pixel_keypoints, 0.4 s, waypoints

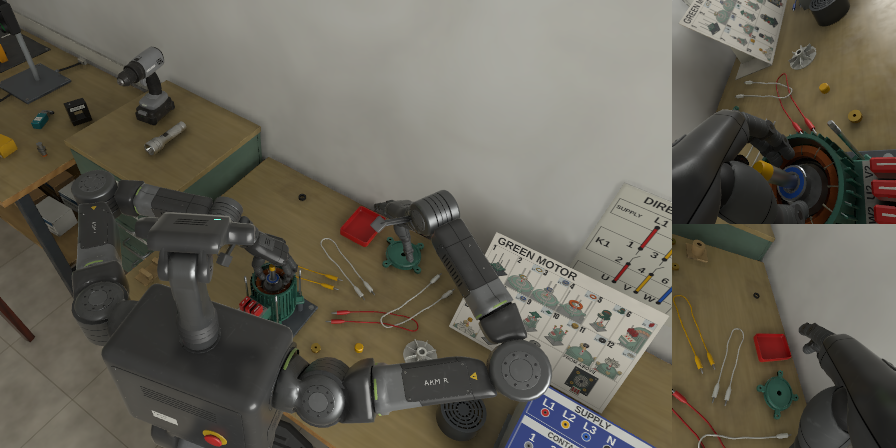R 130 35 1144, -5 66 75, -28 -73 63, 96, tips -2 -9 121, 25 139 103, 4 131 118, -15 130 111, -37 122 88. L -156 132 1275, -4 66 75, -100 -8 2, 42, tips 15 -18 124, 24 -75 125, 6 -76 126, -10 -40 66, -21 -39 59. Base. Camera 1225, 5 -66 -75

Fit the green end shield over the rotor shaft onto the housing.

R564467502t500499500i500499501m500500500r500500500l500500500 L435531499424574499451577499t500500500i500501500m500500500r500500500l500500500
